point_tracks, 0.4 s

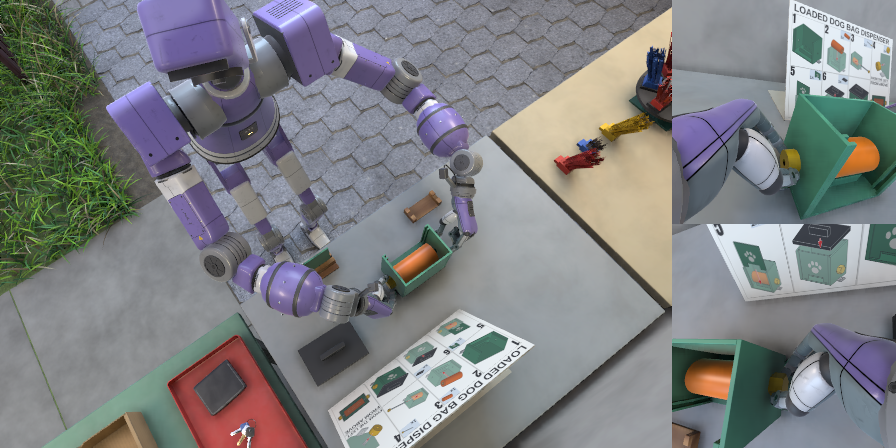R 136 156 1166, 36 -52 78, 49 81 31, 10, tips 15 30 124, 15 65 125, 6 45 63, -10 43 56. L 280 55 1194, -53 70 49, -56 -72 42, 12, tips 17 -28 123, 15 -66 125, 7 -45 63, -10 -43 56. Base. Camera 2037, -7 -37 -93
0: (374.0, 314.6, 1.073)
1: (385.0, 278.9, 1.161)
2: (390.4, 287.9, 1.170)
3: (0.015, 0.030, 0.124)
4: (0.015, 0.065, 0.125)
5: (0.006, 0.045, 0.063)
6: (-0.010, 0.043, 0.056)
10: (471.3, 211.7, 1.136)
11: (436.7, 239.4, 1.201)
12: (444.7, 248.4, 1.187)
13: (0.017, -0.028, 0.123)
14: (0.015, -0.066, 0.125)
15: (0.007, -0.045, 0.063)
16: (-0.010, -0.043, 0.056)
base: (0.000, 0.000, 0.000)

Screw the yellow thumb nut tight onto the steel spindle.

0: (374.4, 314.5, 1.073)
1: (386.4, 280.3, 1.163)
2: (389.9, 286.2, 1.169)
3: (0.022, 0.068, 0.106)
4: (0.022, 0.030, 0.107)
10: (471.4, 211.4, 1.136)
11: (436.7, 238.9, 1.202)
12: (445.5, 248.6, 1.187)
13: (0.017, -0.026, 0.124)
14: (0.015, -0.067, 0.125)
16: (-0.010, -0.042, 0.057)
